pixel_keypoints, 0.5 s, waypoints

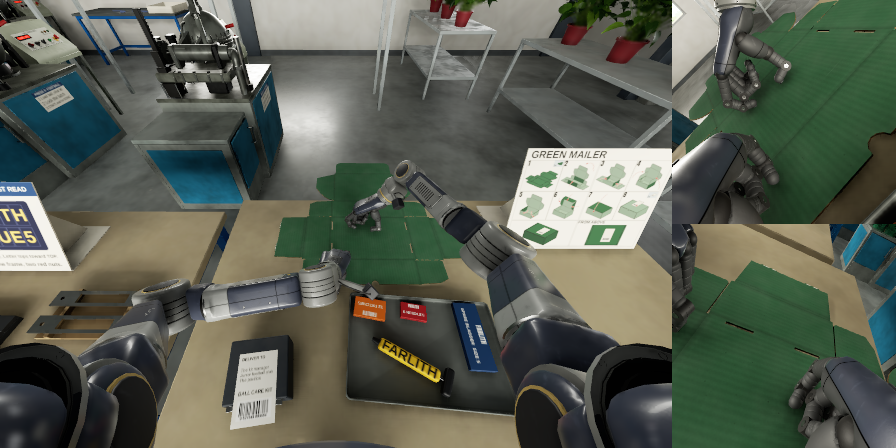R 91 22 765, -2 80 60, -98 -13 14, 28, tips 16 17 107, 16 76 107, 6 43 75, -10 40 66, -22 39 60. L 16 152 656, 2 59 81, -27 78 -56, 31, tips 16 -14 107, 16 -77 108, 6 -44 74, -10 -40 66, -21 -39 59. Base. Head 0 50. Camera 1378, 0 -65 -76

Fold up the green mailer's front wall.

R528468515533513511518511513t499499500i497510504m500500500r500501500l500500500 L502550491502583510505562496t499495498i500500500m501500500r500499501l500500500 B500500500
